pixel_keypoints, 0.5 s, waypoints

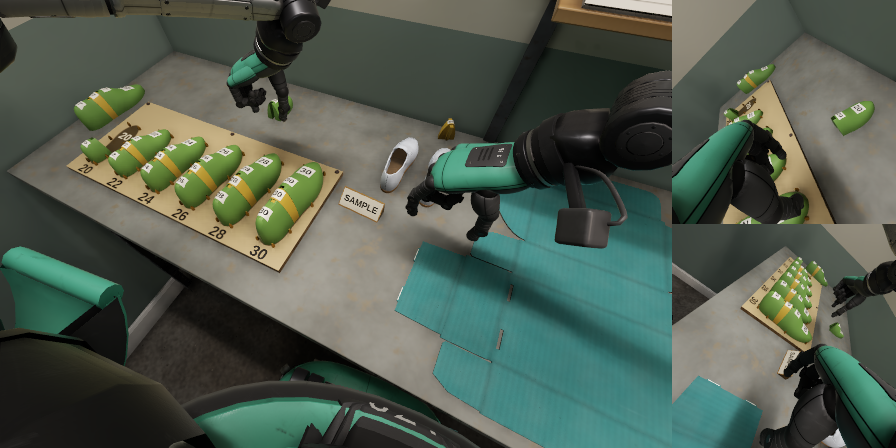R 148 -5 415, 4 53 84, -87 -40 30, 47, tips 15 4 124, 15 89 126, 6 44 74, -10 40 66, -21 39 59. L -130 -219 575, 4 54 84, 90 35 -27, 30, tips 15 -16 124, 15 -78 125, 6 -43 74, -10 -40 66, -21 -39 59. Base. Head 20 51. Camera 465, -4 -53 -85

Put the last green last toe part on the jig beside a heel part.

R634401500627507502584481498t500500500i500500500m500500500r500500500l501500500 L416194651442289627421281626t500500500i500500500m500500500r500500500l500500500 B500500500 E500499
